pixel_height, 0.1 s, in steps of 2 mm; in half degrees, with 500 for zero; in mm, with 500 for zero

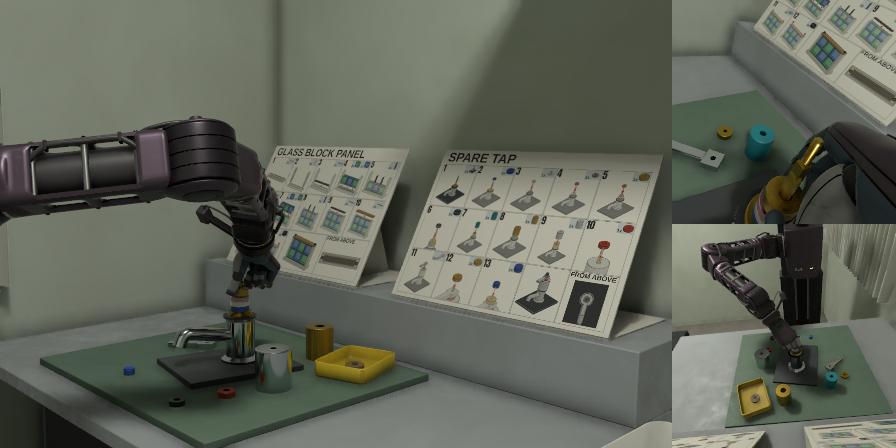R -160 268 1284, -33 94 11, 32 0 95, 14, tips 14 20 91, 14 57 92, 5 37 56, -9 35 49, -18 34 45. Camera 1202, 0 11 99, 100 -1 0

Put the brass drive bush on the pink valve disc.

R238295466500500500501t500498500i500502500m500500500r500500500l500500500
